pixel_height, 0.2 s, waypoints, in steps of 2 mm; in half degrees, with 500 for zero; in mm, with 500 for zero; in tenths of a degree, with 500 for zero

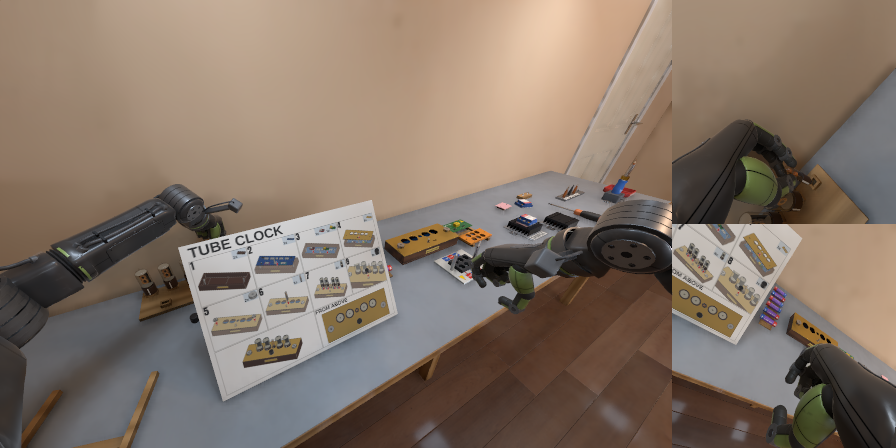R 289 348 316, 1 100 -1, -31 1 95, 17, tips 17 24 106, 17 70 108, 6 44 74, -10 41 66, -22 39 60. L -339 424 567, -1 100 0, 24 0 -97, 1, tips 15 -38 124, 25 -58 126, 6 -52 123, -10 -43 56, -22 -42 51. Base. Camera 1326, 0 52 86, 100 0 0

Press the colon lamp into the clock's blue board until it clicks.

R490295489500500500501t500499500i500500500m500500499r500500500l500500500 L219245454500500500499t503491497i498508497m500501499r500501501l501501501 B500500500
